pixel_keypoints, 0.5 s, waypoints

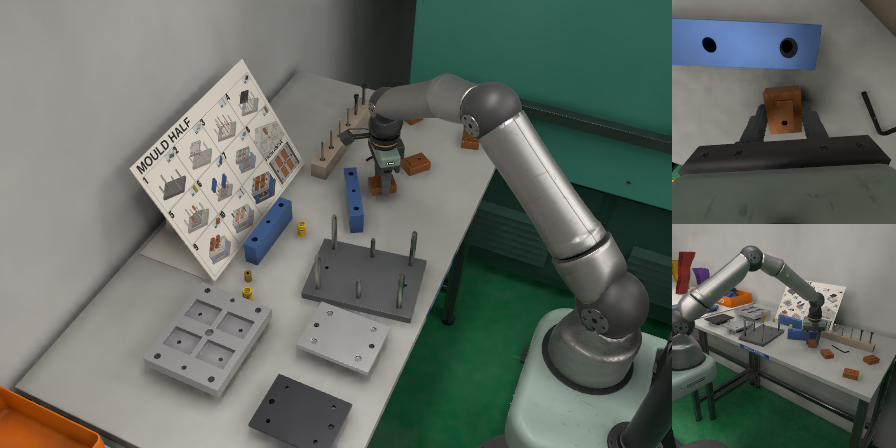R 109 -99 1642, 0 70 72, -21 -70 68, 44. Base. Camera 1991, 0 -70 -72

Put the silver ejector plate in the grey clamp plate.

R547380502547450504541427500
